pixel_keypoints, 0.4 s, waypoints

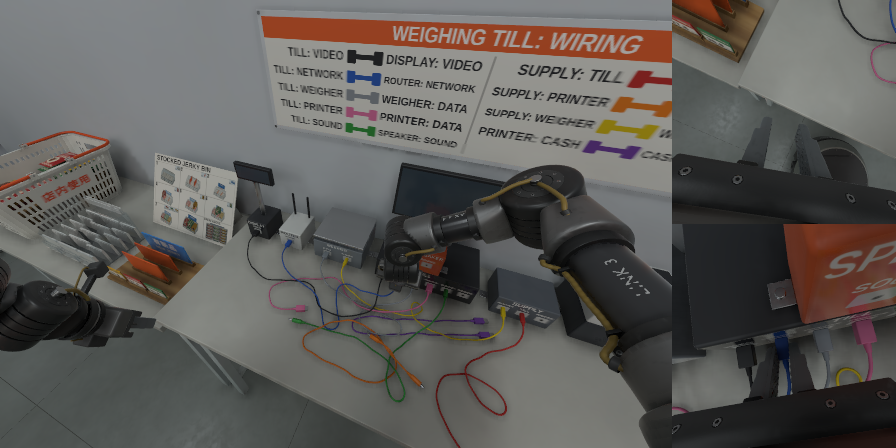R 185 164 774, 19 33 92, 92 26 -28, 14. L -424 212 563, 7 39 92, 99 12 -12, 30. Base. Head 0 42. Camera 686, 0 -74 -67

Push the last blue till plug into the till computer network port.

R562572498553578501568585496 L253640499316647500295641500 B500500500
